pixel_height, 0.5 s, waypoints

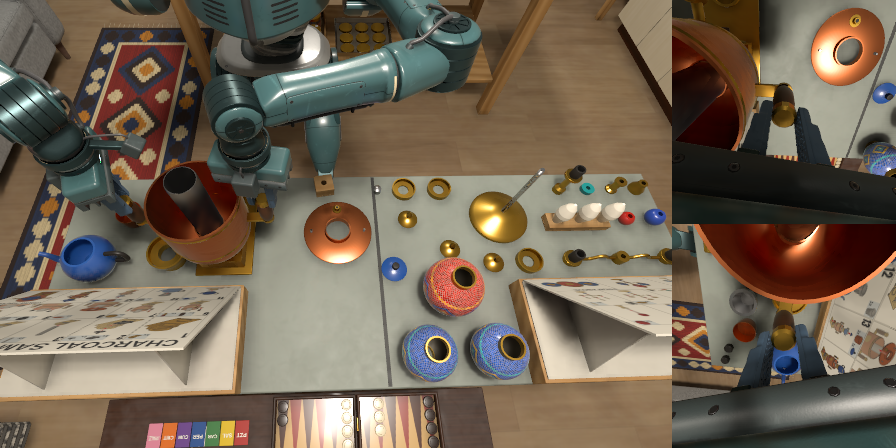R -350 531 297, 0 100 1, 38 0 -92, 25. L -114 532 305, 0 100 -1, 99 0 -14, 25. Base. Camera 770, 2 90 44, 100 -2 0

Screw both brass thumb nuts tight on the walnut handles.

R120200239500572500515 L261197239500573499515 B500500500
